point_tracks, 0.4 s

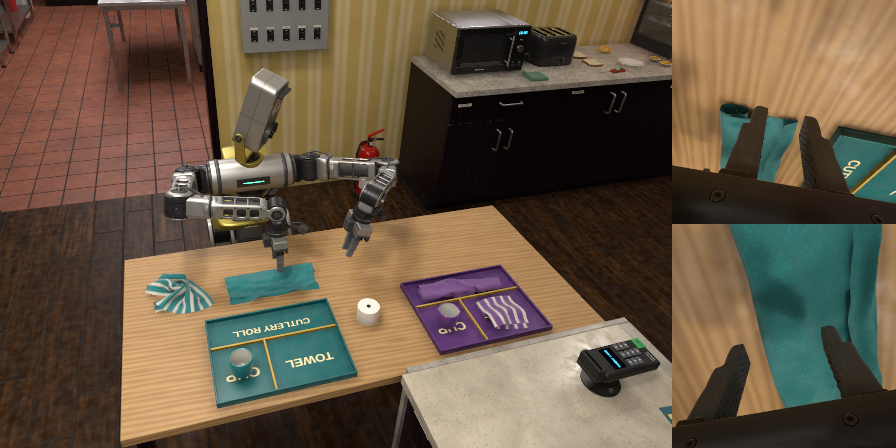R -191 124 1724, -4 81 58, 30 57 -77, 60. L 39 83 1705, -34 81 48, 29 57 -77, 28. Base. Camera 1178, 4 -81 -58
0: (276.0, 231.5, 1.654)
1: (274.2, 253.3, 1.755)
2: (279.4, 268.5, 1.693)
10: (360.1, 218.2, 1.648)
11: (349.2, 252.9, 1.687)
12: (344.7, 244.0, 1.724)
base: (0.000, 0.000, 0.000)

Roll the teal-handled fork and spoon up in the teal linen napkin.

0: (276.3, 237.3, 1.669)
1: (274.8, 258.8, 1.770)
2: (280.0, 273.9, 1.708)
10: (360.1, 218.3, 1.648)
11: (349.2, 253.0, 1.687)
12: (344.6, 244.0, 1.724)
